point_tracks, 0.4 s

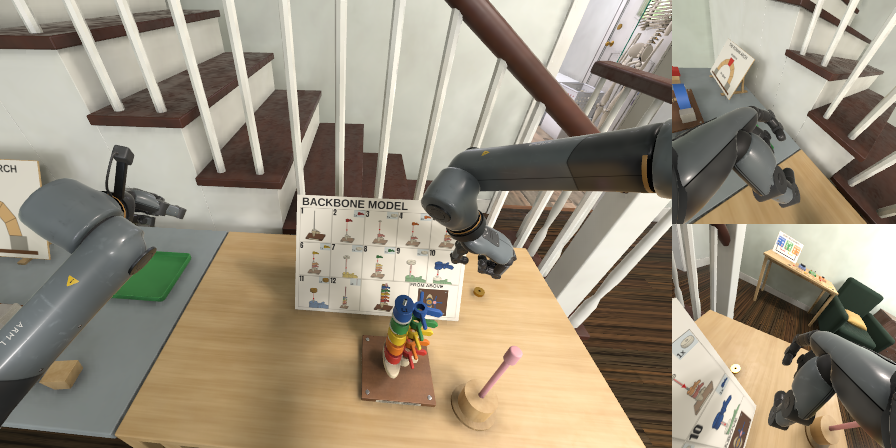R 300 89 618, 4 65 76, 96 17 -21, 24, tips 17 19 107, 26 74 109, 6 43 75, -13 40 66. L -326 -32 574, 43 9 90, 88 21 -44, 26, tips 17 -17 108, 27 -76 110, 6 -44 75, -13 -41 66. Base. Head 3 39. Camera 1422, 0 -77 -63
0: (497.8, 228.7, 0.527)
1: (465.5, 262.6, 0.622)
2: (487.4, 266.8, 0.613)
3: (0.017, 0.019, 0.107)
4: (0.026, 0.074, 0.109)
5: (0.006, 0.043, 0.075)
6: (-0.013, 0.040, 0.066)
10: (99.5, 196.3, 0.466)
11: (177.3, 208.9, 0.563)
12: (162.7, 204.6, 0.584)
13: (0.017, -0.017, 0.108)
14: (0.027, -0.076, 0.110)
15: (0.006, -0.044, 0.075)
16: (-0.013, -0.041, 0.066)
base: (0.000, 0.000, 0.000)
head: (0.051, 0.685)

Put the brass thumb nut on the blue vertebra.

0: (507.7, 231.2, 0.559)
1: (473.9, 266.3, 0.648)
2: (493.5, 265.9, 0.649)
3: (0.017, 0.018, 0.107)
10: (99.5, 196.3, 0.465)
11: (177.4, 208.9, 0.563)
12: (162.6, 204.5, 0.583)
